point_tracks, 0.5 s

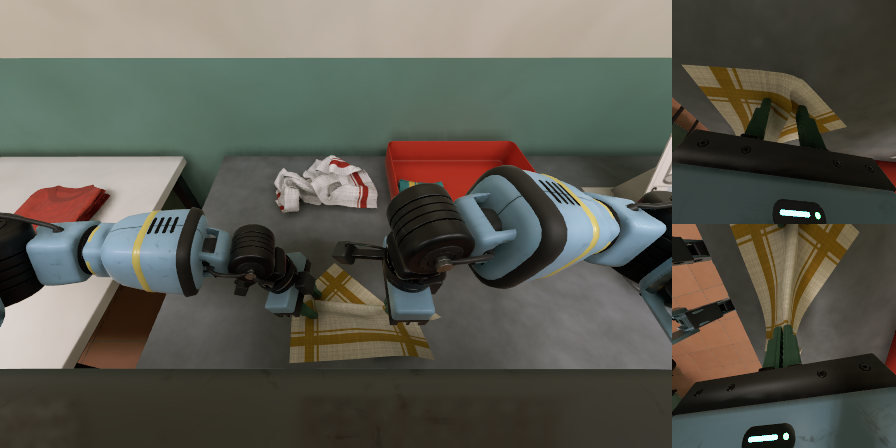R 92 133 429, 0 62 79, 0 -79 62, 1. L -48 172 559, 41 60 68, 14 -78 61, 36. Base. Head 0 52. Camera 563, 0 -62 -79
0: (406.9, 269.1, 0.334)
1: (391.8, 310.1, 0.422)
2: (390.0, 297.4, 0.435)
10: (282.0, 277.1, 0.477)
11: (315.0, 290.5, 0.576)
12: (310.1, 315.8, 0.542)
base: (0.000, 0.000, 0.000)
head: (0.001, 0.906)

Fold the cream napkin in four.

0: (407.0, 269.1, 0.334)
1: (391.7, 309.6, 0.423)
2: (390.1, 297.8, 0.435)
10: (282.0, 277.0, 0.477)
11: (314.6, 292.5, 0.573)
12: (310.5, 313.3, 0.545)
